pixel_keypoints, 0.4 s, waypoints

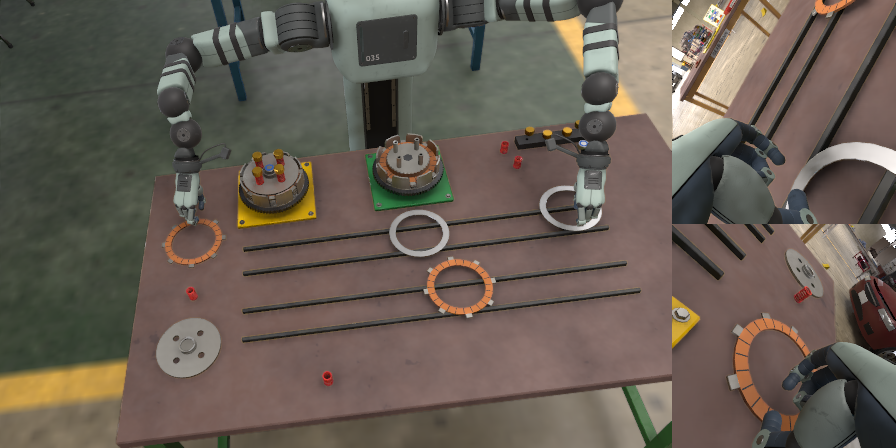R -328 -20 1377, 9 62 78, -16 78 -60, 14, tips 14 21 90, 14 58 91, 5 36 63, -8 34 55. L 531 -18 1258, 12 63 77, 16 -78 61, 17, tips 14 -19 90, 14 -60 92, 5 -36 62, -8 -34 55. Base. Camera 1052, -9 -62 -78

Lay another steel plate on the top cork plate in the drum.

R349436500t500500500i500500500m501500500r500500500 L749424504739470503738492501t500500500i500500500m500500500r500500500 B500500500
